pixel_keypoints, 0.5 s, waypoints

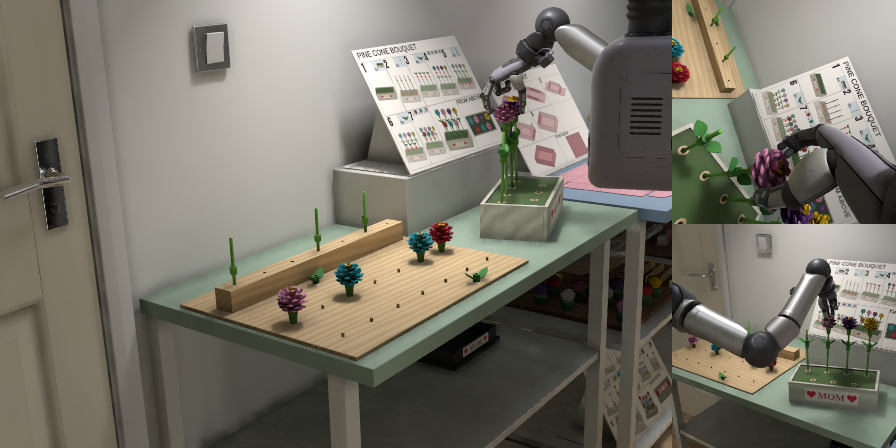R 363 -248 1870, 9 91 41, -95 -5 32, 53, tips 13 4 105, 20 70 106, 5 69 106, -8 36 48. Base. Camera 1311, -5 -96 -27

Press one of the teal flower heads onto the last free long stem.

R666245500685327499649327501t500500500i500505500m500506500r500498507 B500500500
